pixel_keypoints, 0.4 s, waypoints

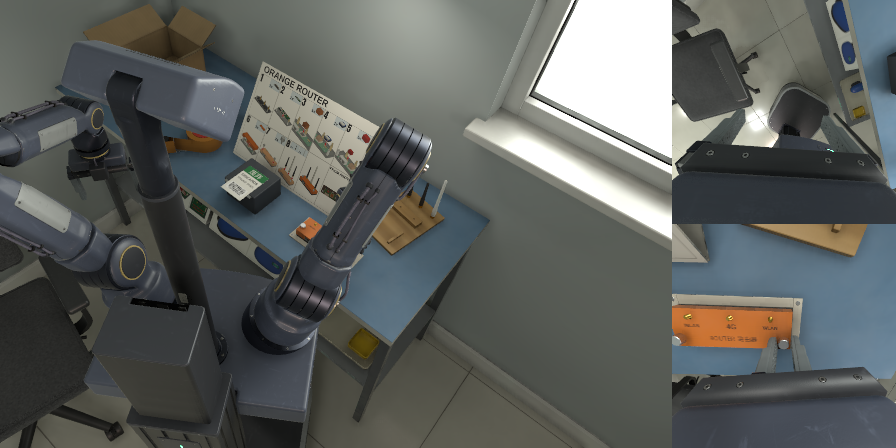R 24 82 1304, -8 61 79, 85 46 -27, 20. L -532 -82 1159, -9 61 79, 95 -19 25, 110. Base. Camera 1119, 8 -61 -79

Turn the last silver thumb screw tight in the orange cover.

R512502500504540499512548501 L260392500 B500500500
